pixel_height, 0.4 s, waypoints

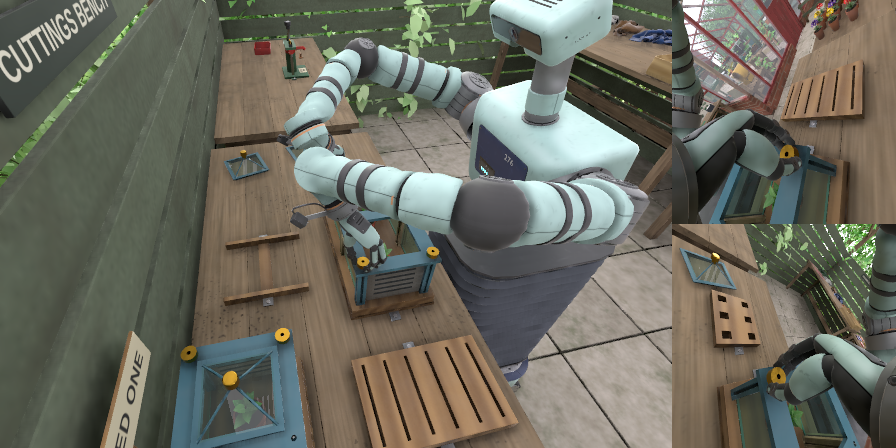R -14 521 727, 0 100 0, 63 0 78, 18, tips 12 24 104, 20 54 106, 6 54 105. L 47 521 434, 0 100 1, -88 -1 48, 16, tips 14 -25 104, 20 -52 105, 5 -56 105. Base. Camera 690, -1 69 72, 100 1 0

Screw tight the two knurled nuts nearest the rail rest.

R331175168499605500485t502508498i499494499m500496499 L362261170499606500486t499493498i499504499m500503499 B500500500
